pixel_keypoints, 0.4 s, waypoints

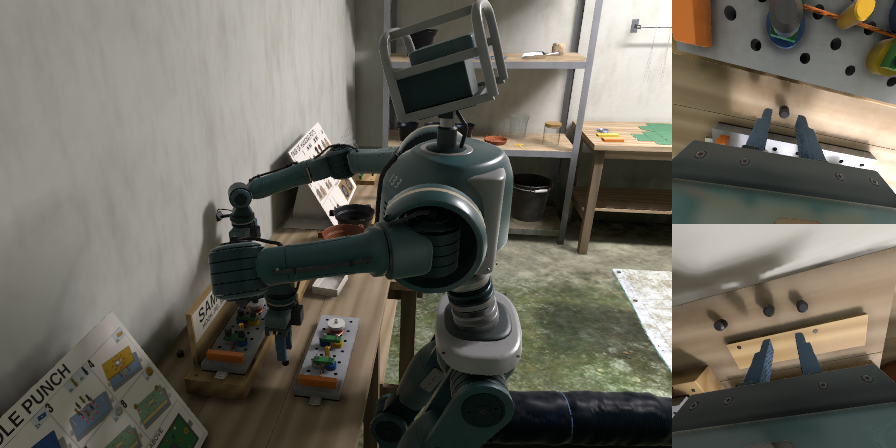R -260 111 1577, 4 92 40, 19 -40 90, 32. L -116 282 1210, 2 92 40, 18 -39 90, 33. Base. Camera 781, -2 -92 -40

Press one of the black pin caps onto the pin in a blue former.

R402498526403558527409546526 L445617500
